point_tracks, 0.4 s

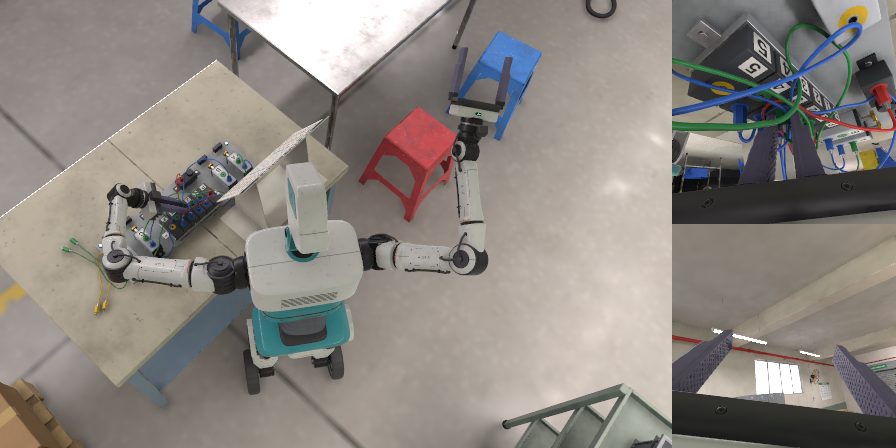R 405 -450 1527, 17 -96 -22, 94 9 33, 128. L -568 -62 2088, 59 13 80, -32 -87 38, 17. Base. Camera 1995, 10 -43 -90
0: (475.3, 100.9, 1.552)
1: (461.4, 50.7, 1.503)
2: (508.4, 61.1, 1.551)
10: (153.4, 200.8, 1.992)
11: (179.8, 201.9, 2.095)
12: (181.9, 210.5, 2.081)
base: (0.000, 0.000, 0.000)

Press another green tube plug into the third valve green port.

0: (475.4, 101.0, 1.553)
1: (461.4, 50.8, 1.503)
2: (508.4, 61.2, 1.551)
10: (153.4, 201.2, 1.994)
11: (180.2, 204.3, 2.094)
12: (181.4, 209.1, 2.086)
